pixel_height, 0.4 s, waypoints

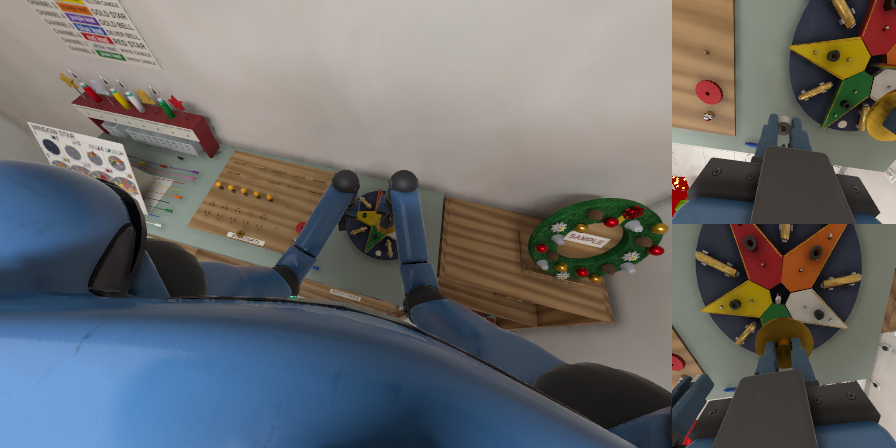R 185 748 390, 0 100 0, 96 0 -27, 23. L 28 750 393, 0 100 0, 96 0 -27, 19. Base. Camera 881, 0 89 45, 100 0 0

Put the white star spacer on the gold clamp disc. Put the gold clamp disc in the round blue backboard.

R389208127500500499477 L344220131500499500481 B500500500
